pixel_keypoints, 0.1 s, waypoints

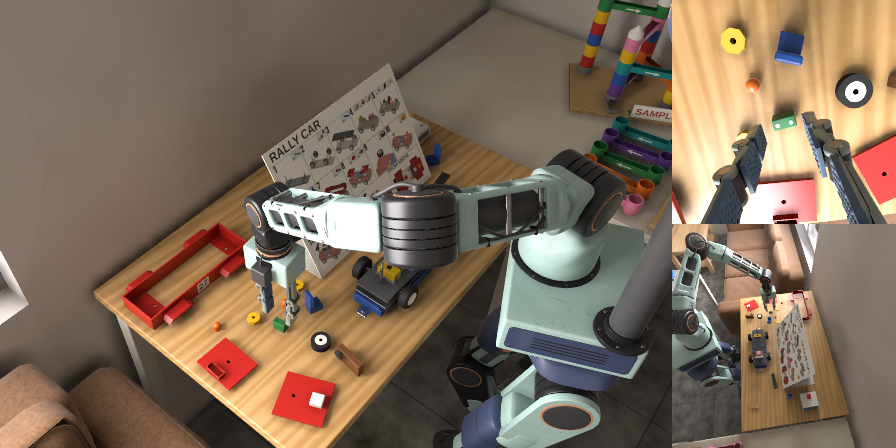R -110 164 1322, -1 69 72, 84 40 -37, 42. Base. Camera 1138, 1 -69 -73

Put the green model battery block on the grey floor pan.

R440573509 B500500500
